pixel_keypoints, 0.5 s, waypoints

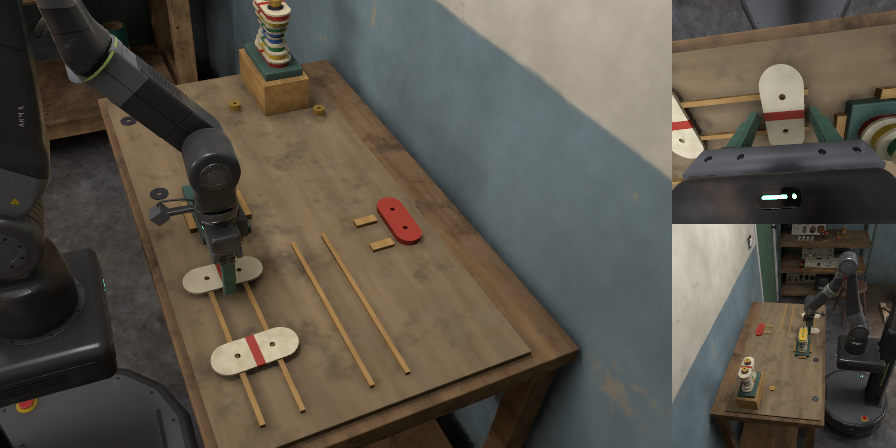R -192 78 1085, -4 75 66, -38 -63 68, 72. Camera 823, 4 -74 -67

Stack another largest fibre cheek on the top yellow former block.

R381491504392590513382551495
